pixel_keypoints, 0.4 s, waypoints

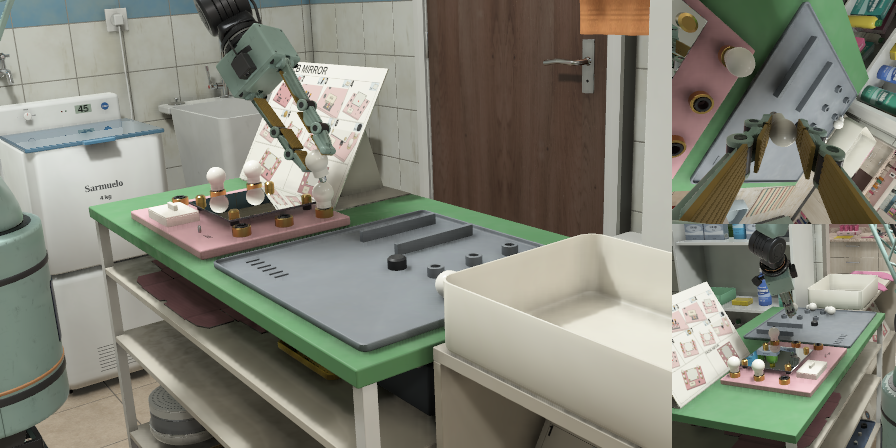R -40 -126 1452, 50 82 -29, 66 -58 -48, 36. Base. Camera 430, -7 -96 -27

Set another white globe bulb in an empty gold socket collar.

R416335534432426527454404539 B500500500
